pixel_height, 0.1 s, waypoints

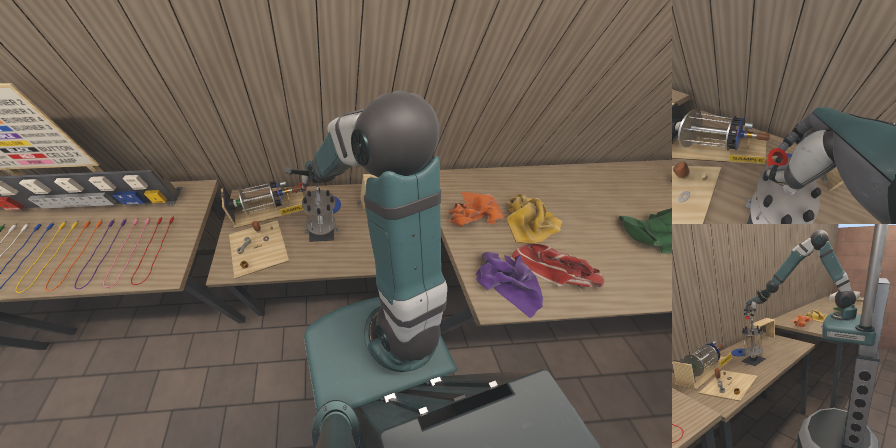R -120 590 597, -41 91 4, 9 -1 100, 14, tips 15 26 124, 15 67 125, 7 44 64. Camera 926, 0 82 58, 100 0 0

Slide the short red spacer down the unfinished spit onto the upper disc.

R316179339499510500486t500505499i500493498m500500500
